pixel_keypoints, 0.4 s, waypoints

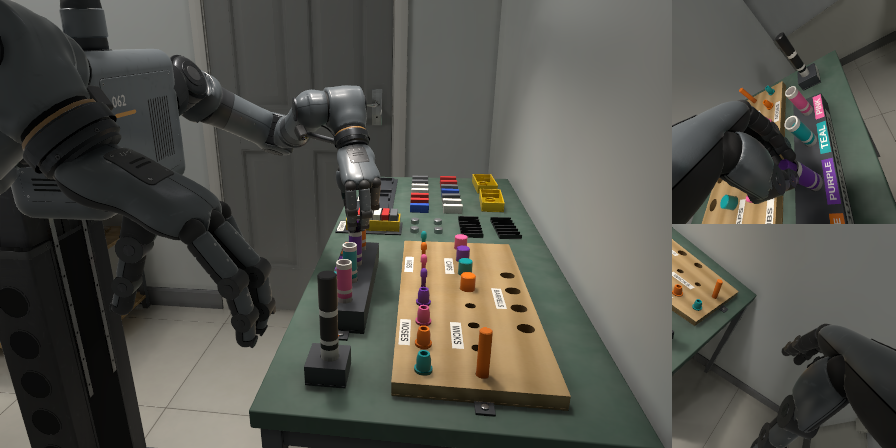R -118 65 411, 3 94 34, 99 3 -17, 96, tips 17 -13 122, 29 106 123, 6 107 125, -18 107 121. L 33 -3 916, 4 94 33, -23 -32 92, 8, tips 16 -33 123, 24 -58 124, 6 -57 125, -13 -42 57. Base. Camera 412, -3 -94 -34

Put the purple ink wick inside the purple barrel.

R333401500 L515380490515475494520483487t500503500i500496500m500496500r500500500 B500500500
